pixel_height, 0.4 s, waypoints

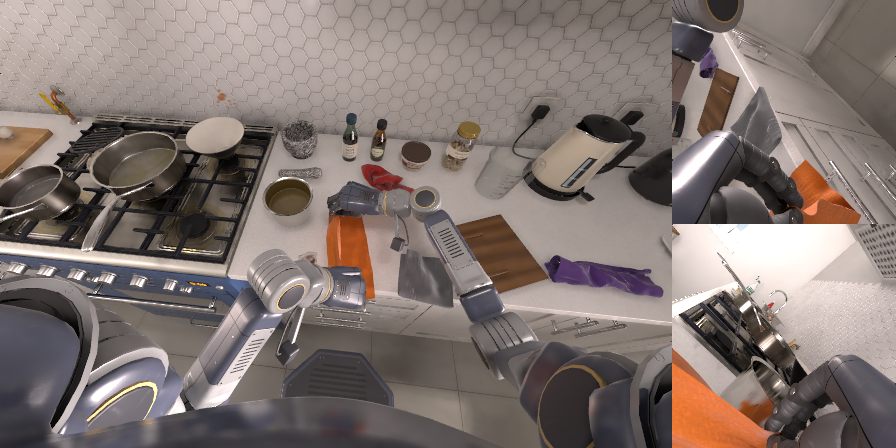R -2 565 402, -52 80 29, -82 -57 9, 0, tips 15 41 123, 23 53 125, 6 52 124, -10 43 56, -22 41 51. L 9 553 174, -10 93 36, -98 -15 11, 0, tips 17 -41 123, 23 -53 125, 8 -47 125, -10 -43 56, -22 -42 51. Base. Head 6 57. Camera 1095, 0 84 54, 100 0 0

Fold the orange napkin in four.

R337213519500498503500t502517493i498490496m499493497r500500500l500500500 L346294530501501506500t501481492i498509496m497509495r500500500l500500500 B500500500
